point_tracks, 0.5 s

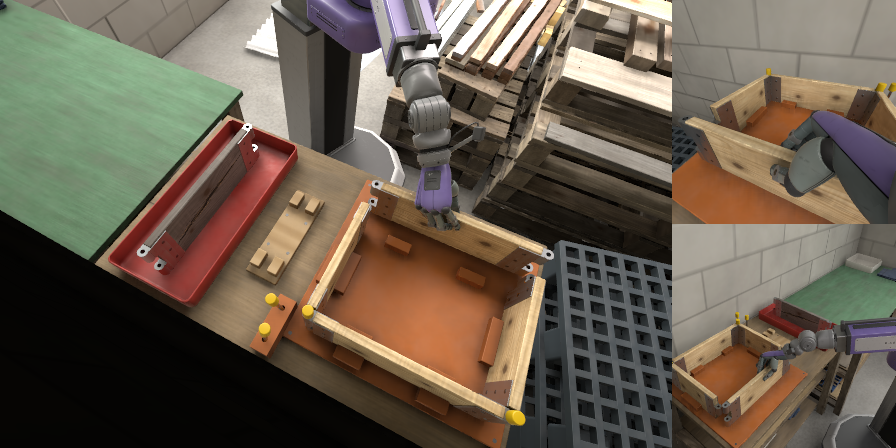R 258 -8 732, 52 58 62, -38 81 -45, 12, tips 16 33 122, 21 61 122, 4 60 122, -13 59 119, -27 59 108. Base. Camera 745, 3 -47 -88
0: (435.1, 183.3, 0.658)
1: (455.2, 213.6, 0.739)
2: (452.0, 225.6, 0.725)
3: (0.016, 0.033, 0.122)
4: (0.021, 0.061, 0.122)
5: (0.004, 0.060, 0.122)
6: (-0.013, 0.059, 0.119)
7: (-0.027, 0.059, 0.108)
base: (0.000, 0.000, 0.000)

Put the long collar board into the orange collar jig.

0: (432.4, 187.1, 0.659)
1: (452.0, 219.6, 0.738)
2: (449.9, 227.0, 0.729)
3: (0.018, 0.064, 0.107)
4: (0.020, 0.045, 0.117)
5: (0.005, 0.051, 0.118)
6: (-0.012, 0.056, 0.118)
7: (-0.026, 0.058, 0.108)
